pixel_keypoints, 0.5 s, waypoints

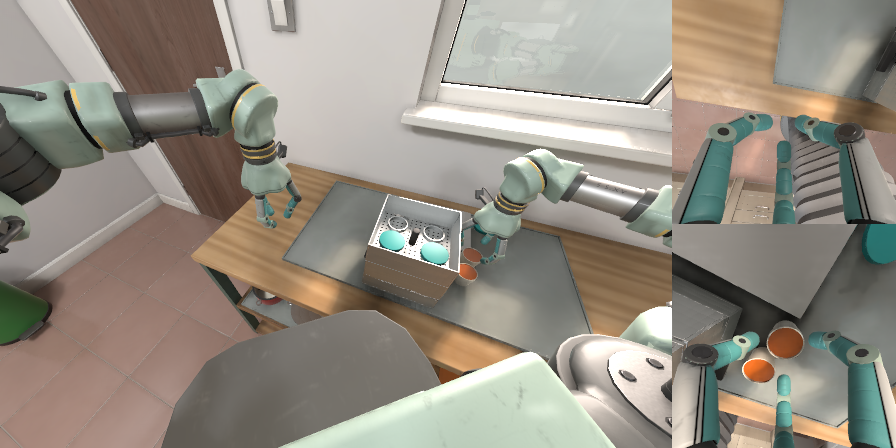R 388 64 616, 0 69 73, 91 30 -29, 64, tips 0 -40 147, 35 20 147, -35 20 147. L -138 -20 520, 0 69 72, 95 -22 21, 31, tips 0 23 146, 21 -12 147, -20 -12 146. Base. Camera 1298, 0 -69 -73

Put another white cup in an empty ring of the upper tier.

R657500539621537531650550536t500502500i498499500m502499500 L428419500452482501427489499t500500500i500499499m500500500 B500500500
